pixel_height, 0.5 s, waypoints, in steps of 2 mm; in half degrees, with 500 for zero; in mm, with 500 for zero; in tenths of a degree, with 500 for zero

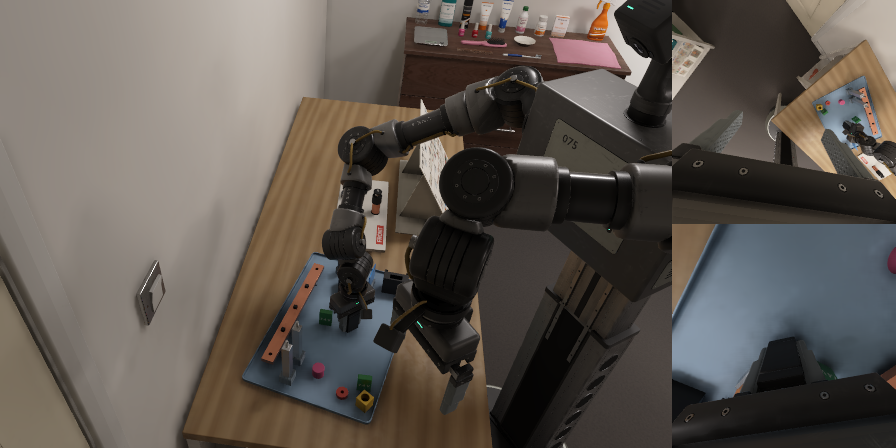R 91 1147 915, 0 100 0, -83 0 -56, 35. L 144 614 418, 0 100 0, -46 0 89, 110. Base. Camera 1952, 3 66 75, 100 -5 0

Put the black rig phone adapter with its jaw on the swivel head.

R354285448499516499489 L422366669
